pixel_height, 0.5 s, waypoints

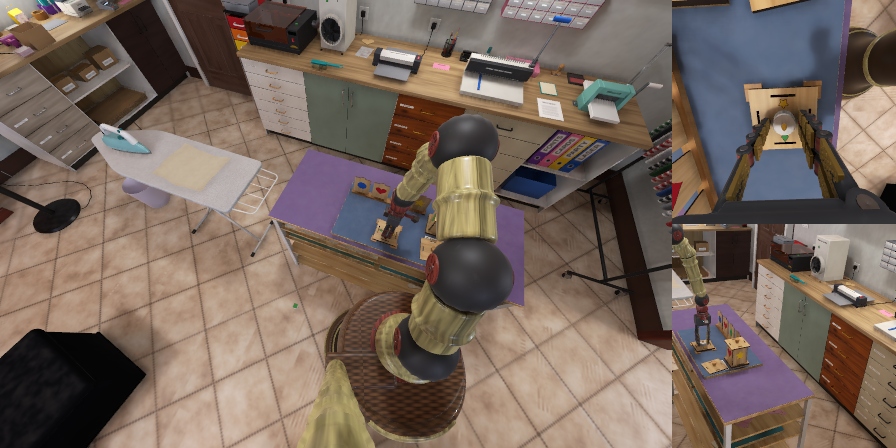R 250 959 472, 0 100 1, -36 1 -93, 47. Base. Head 0 62. Camera 1022, 0 89 46, 100 0 0

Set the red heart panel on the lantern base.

R389220117 B500500500 E500499
